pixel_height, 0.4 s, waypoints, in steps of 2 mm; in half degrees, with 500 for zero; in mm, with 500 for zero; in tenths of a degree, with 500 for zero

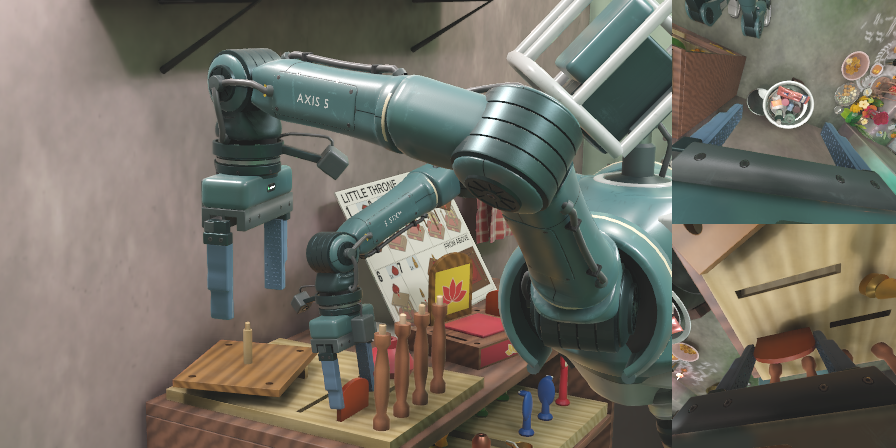R 26 573 1568, 14 99 -10, 53 1 85, 79. L -85 290 1082, 0 100 0, -37 0 -93, 110. Base. Camera 1403, 0 20 98, 100 0 0

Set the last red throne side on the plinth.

R351382422500500500490 L248290556 B500500500
